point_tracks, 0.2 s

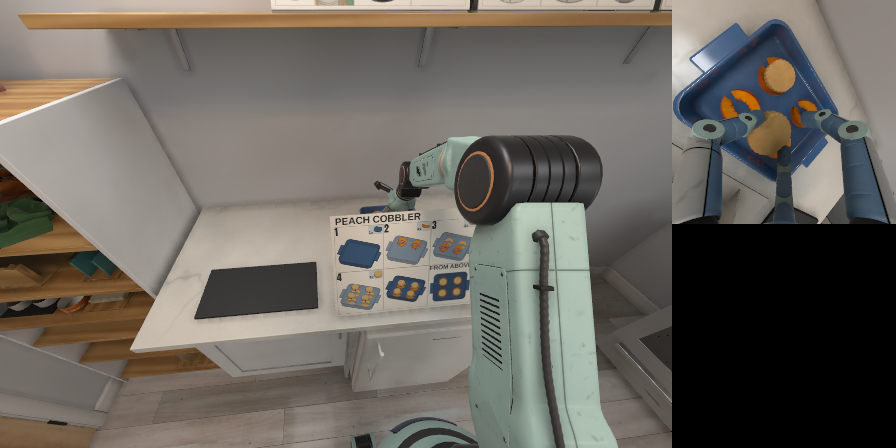R 216 -47 836, 1 33 94, 88 -46 15, 48, tips 0 -33 147, 26 15 146, -29 17 147. Base. Camera 656, 0 -72 -69
0: (401.7, 196.0, 0.723)
1: (385.4, 214.4, 0.831)
2: (400.8, 206.2, 0.841)
3: (0.000, -0.033, 0.147)
4: (0.026, 0.015, 0.146)
5: (-0.029, 0.017, 0.147)
base: (0.000, 0.000, 0.000)

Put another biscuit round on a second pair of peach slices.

0: (392.2, 200.1, 0.739)
1: (377.2, 220.1, 0.841)
2: (391.6, 212.1, 0.855)
4: (0.026, 0.015, 0.147)
5: (-0.028, 0.016, 0.147)
